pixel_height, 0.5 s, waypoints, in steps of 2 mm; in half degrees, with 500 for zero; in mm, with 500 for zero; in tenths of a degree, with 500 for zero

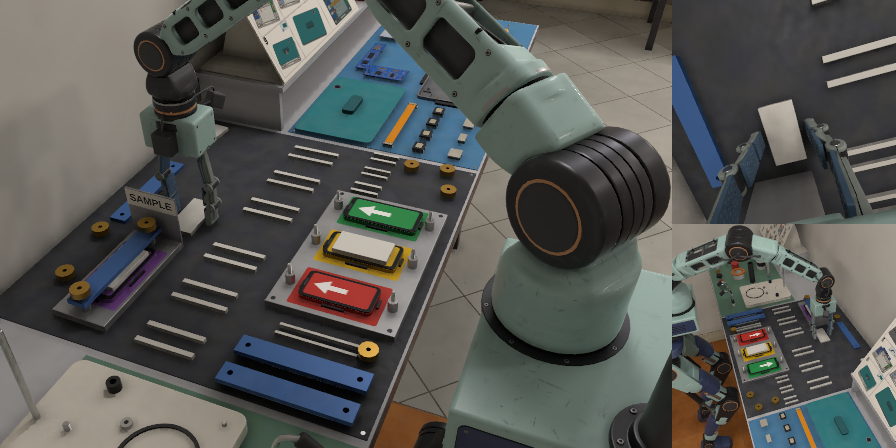R -241 671 901, 0 100 0, 93 0 -36, 60. Base. Camera 1477, 0 62 79, 100 0 0

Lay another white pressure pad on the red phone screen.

R191206403500500500478 B500500500
